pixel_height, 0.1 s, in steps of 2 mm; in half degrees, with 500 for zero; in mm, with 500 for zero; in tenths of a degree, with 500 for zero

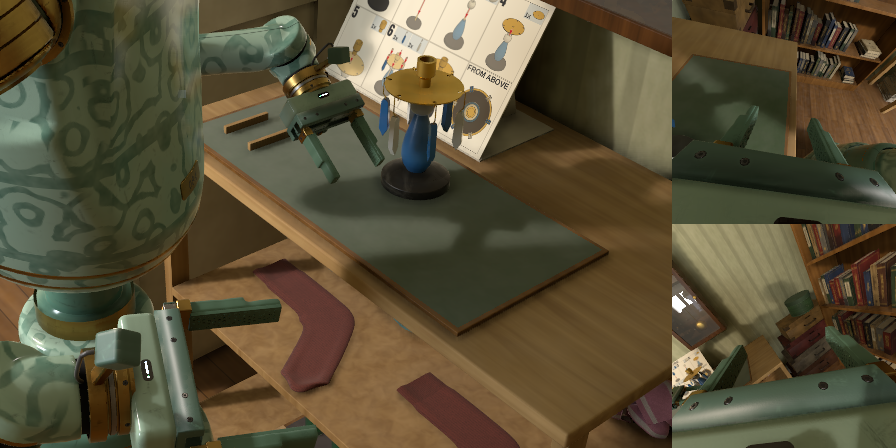R -18 572 635, 95 7 29, 27 25 -93, 110. L 60 794 1324, 51 55 -66, -81 4 -59, 70. Base. Camera 1656, 2 56 83, 100 -4 0

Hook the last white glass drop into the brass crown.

R281371542 L347179432501517503500 B500500500
